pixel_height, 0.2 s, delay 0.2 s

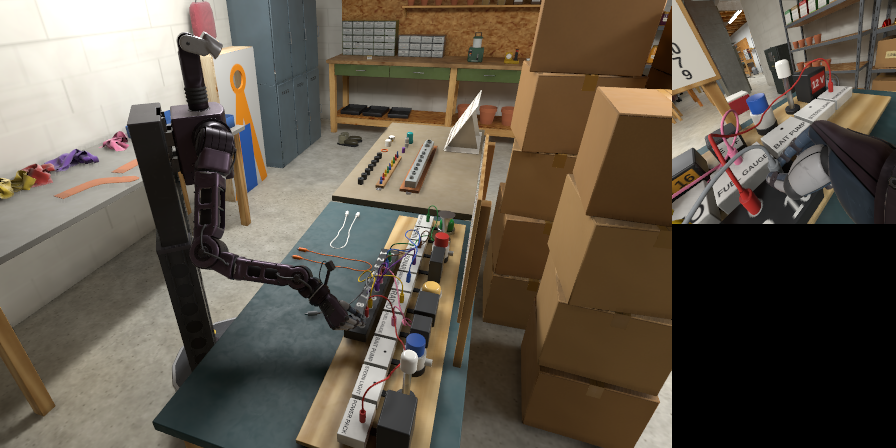R 51 775 823, 78 60 20, 18 8 -98, 3, tips 16 27 104, 15 48 106, 6 38 53, -8 36 47, -19 35 43. Base. Camera 838, -1 50 87, 100 2 0

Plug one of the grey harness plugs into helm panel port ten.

R359319066500500501506t500495500i498505500m500500501r500500500l501500500 B500500500
